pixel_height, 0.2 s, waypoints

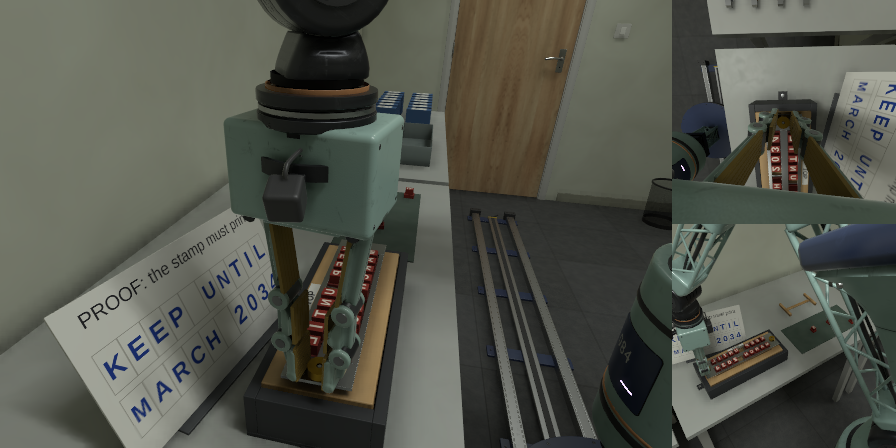R -12 305 322, 0 100 0, -93 0 37, 25. Base. Camera 413, 1 43 90, 100 -3 0

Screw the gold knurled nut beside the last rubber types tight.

R311357107500536501490 B500499500
